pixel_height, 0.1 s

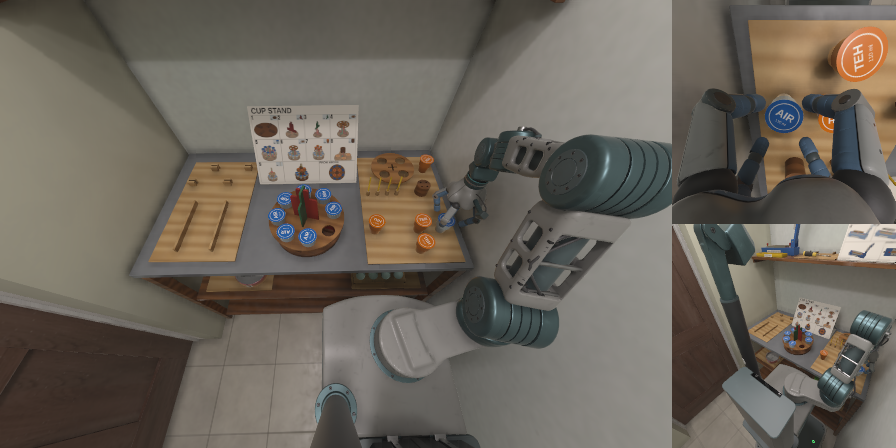R 391 628 445, 0 100 0, -72 0 69, 72, tips 0 -45 157, 45 0 157, 0 45 157, -45 0 157. Base. Camera 729, 0 84 55, 100 0 0

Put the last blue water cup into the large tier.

R446217082501500500504t500498500i503500500m500503500r497500500
